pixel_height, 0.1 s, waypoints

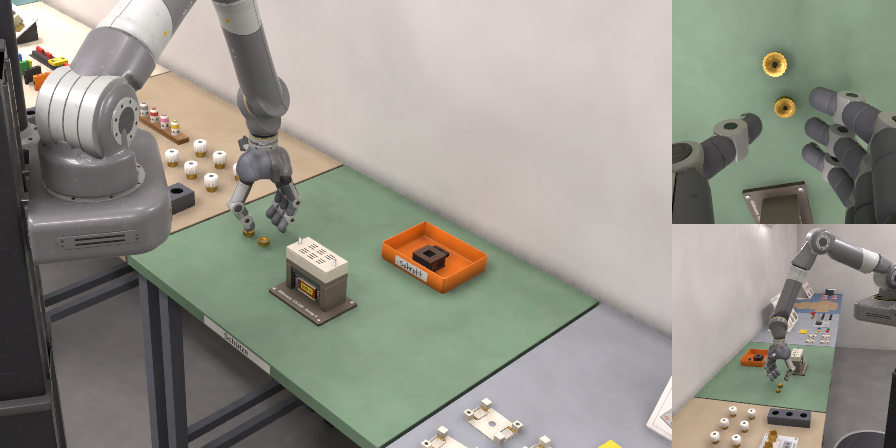R -110 1055 1743, 0 100 0, 88 0 47, 40, tips 0 -33 176, 30 31 178, 0 30 178, -30 30 178. Base. Camera 1123, 2 52 85, 100 -4 0

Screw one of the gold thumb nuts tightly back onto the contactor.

R262230038500500500500t500500500i500500500m500500500r500501500
